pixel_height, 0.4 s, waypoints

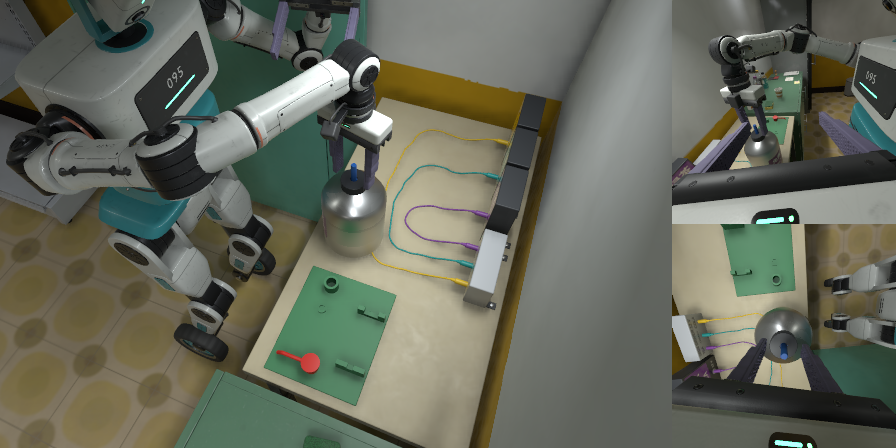R 13 722 595, -1 100 1, -80 -1 60, 64. L -70 580 779, -18 31 -93, -98 0 19, 128. Base. Camera 927, -2 83 55, 100 3 0

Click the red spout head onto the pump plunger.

R346172248493482498496 L308054346
